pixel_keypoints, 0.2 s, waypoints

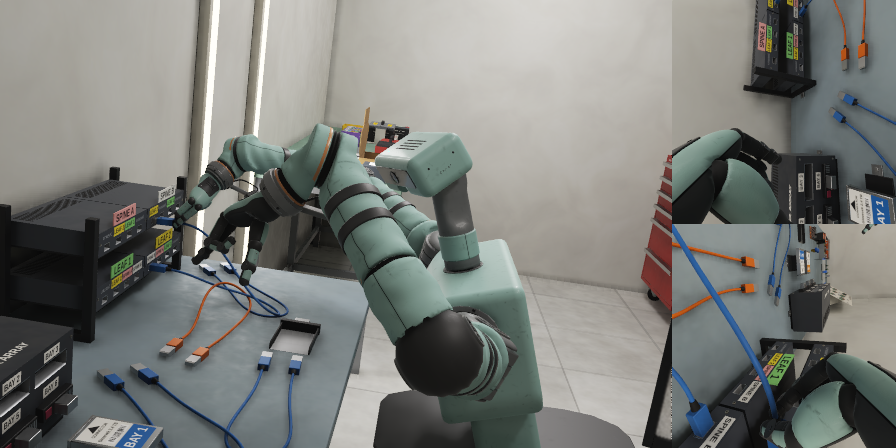R -325 -3 1532, -71 66 25, -13 22 -97, 0, tips 13 29 104, 14 45 105, 5 37 56. L -151 57 974, -43 89 -16, 73 24 -64, 60, tips 13 10 103, 13 -88 104, 5 -37 63. Base. Camera 561, 11 -97 -23

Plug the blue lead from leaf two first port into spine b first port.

R379438502342495504337498500t500506499i500495498m500500498 L424443501402575502365552499t500500500i500499500m500500500 B500500500
